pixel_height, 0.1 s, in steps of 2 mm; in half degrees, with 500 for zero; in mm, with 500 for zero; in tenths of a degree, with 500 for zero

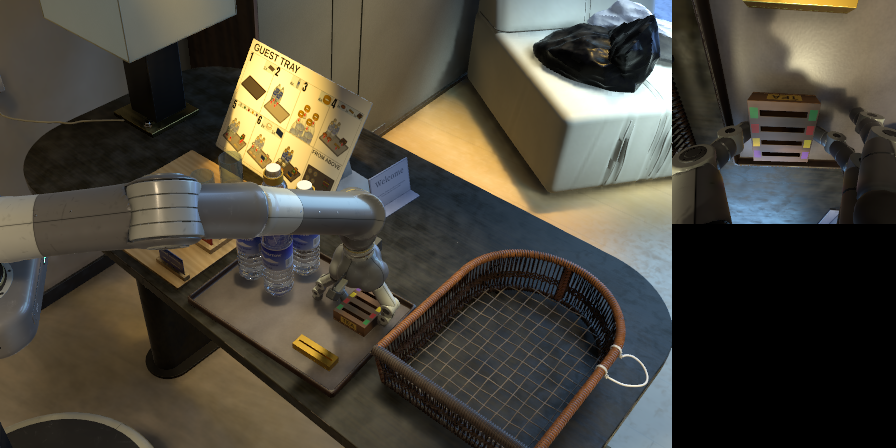R 77 1142 1049, 8 99 11, -79 -1 62, 76, tips 0 -53 176, 30 94 176, 0 46 178, -30 94 177. Base. Camera 1934, 1 66 75, 100 -2 0

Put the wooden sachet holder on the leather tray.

R361304396500500500504t500498500i500500500m500503500r500500500 B500500500
